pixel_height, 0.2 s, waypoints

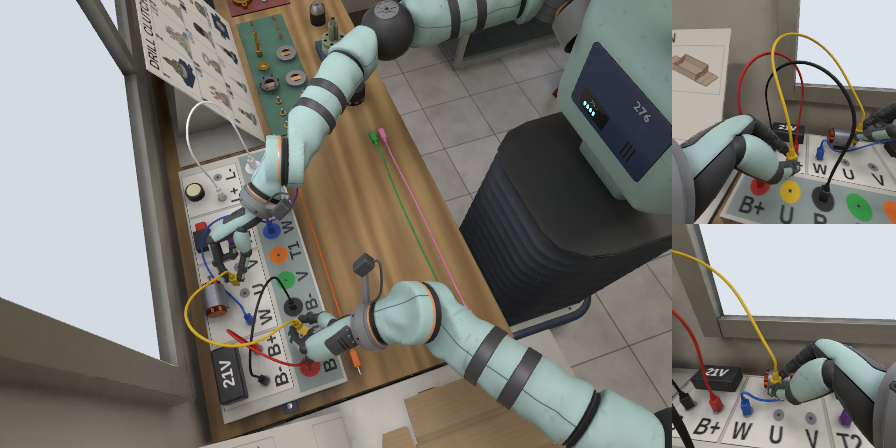R -183 633 230, 3 71 -70, -100 0 -5, 1, tips 13 30 105, 13 50 106, 6 37 53. L -74 631 147, -54 71 45, 65 0 76, 2, tips 14 -29 104, 13 -49 106, 6 -37 54. Base. Camera 746, -3 89 45, 100 3 0

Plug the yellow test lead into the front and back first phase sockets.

R236278092499500500499t501509497i502491497m500500500 L300328094500500500498t501493498i501507498m500500500 B500500500
